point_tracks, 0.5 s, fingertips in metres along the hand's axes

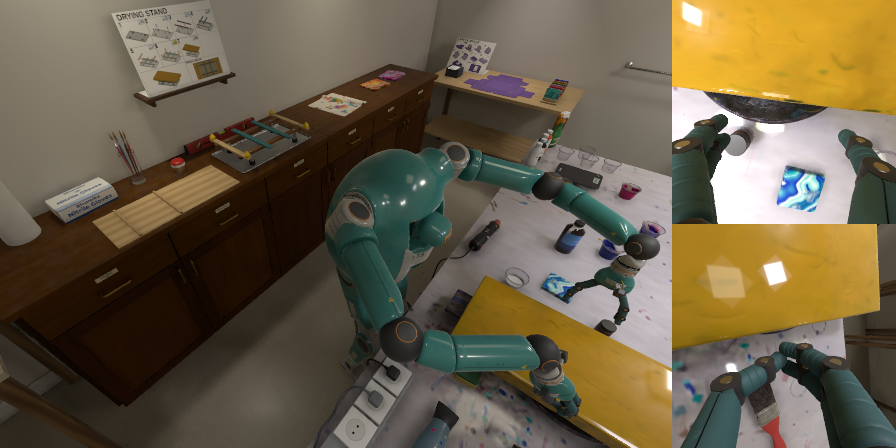R 551 448 794, 49 75 45, 62 7 -79, 0, tips 0 -5 144, 12 3 146, -12 4 146. L 794 257 998, -14 83 54, -82 -40 40, 121, tips 0 70 146, 12 -69 147, -12 -69 147. Base. Camera 1007, 0 -74 -67
0: (549.5, 379.3, 0.739)
1: (554.2, 402.9, 0.801)
2: (563.6, 407.1, 0.786)
3 thumb: (0.000, -0.005, 0.144)
4 index: (0.012, 0.003, 0.146)
5 middle: (-0.012, 0.004, 0.146)
10: (615.0, 277.1, 0.934)
11: (566.2, 294.8, 1.027)
12: (618.6, 317.6, 0.970)
13 thumb: (0.000, 0.070, 0.146)
14 index: (0.012, -0.069, 0.147)
15 middle: (-0.012, -0.069, 0.147)
base: (0.000, 0.000, 0.000)

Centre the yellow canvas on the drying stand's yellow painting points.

0: (549.4, 382.6, 0.744)
1: (554.4, 405.9, 0.806)
2: (563.9, 410.1, 0.790)
4 index: (0.012, 0.002, 0.145)
5 middle: (-0.012, 0.003, 0.146)
10: (614.9, 278.6, 0.936)
11: (566.4, 296.4, 1.029)
12: (618.9, 319.1, 0.971)
13 thumb: (0.000, 0.070, 0.145)
base: (0.000, 0.000, 0.001)
